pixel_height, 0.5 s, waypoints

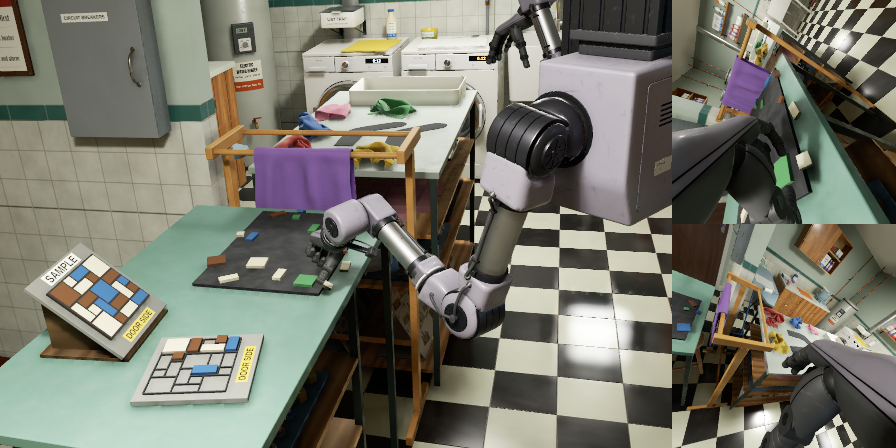R 438 381 1942, 0 100 0, -62 0 79, 96, tips 15 -12 123, 26 105 124, 5 106 125, -16 106 122, -40 102 103. L -88 743 1457, -44 90 4, -6 2 -100, 23, tips 15 -20 109, 23 -73 110, 5 -44 74, -11 -40 66, -27 -37 59. Base. Camera 783, -3 39 92, 100 7 0

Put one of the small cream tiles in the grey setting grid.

R508061402500500500500 L325277027500501502499t500500500m500500500r500500500l500500500 B500500500
